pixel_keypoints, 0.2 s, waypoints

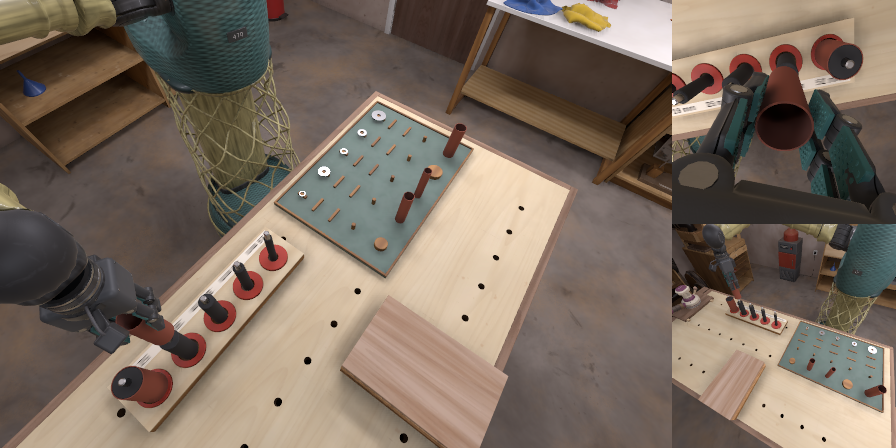R -307 147 505, -4 51 86, -90 35 -25, 39. Base. Camera 1697, 4 -51 -86

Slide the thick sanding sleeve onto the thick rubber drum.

R255611518318635513282657516 B500500500
